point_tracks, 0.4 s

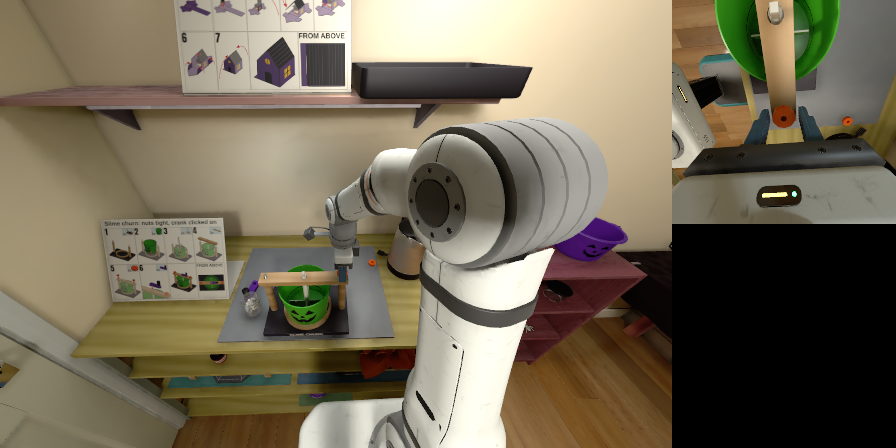R 18 142 665, 1 79 61, -4 -61 79, 41. Base. Camera 728, 0 -79 -61
0: (341.4, 240.6, 0.592)
1: (341.6, 278.9, 0.641)
2: (340.3, 263.0, 0.689)
base: (0.000, 0.000, 0.000)

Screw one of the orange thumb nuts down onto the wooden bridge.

0: (341.2, 240.3, 0.591)
1: (349.5, 275.2, 0.650)
2: (332.5, 266.1, 0.678)
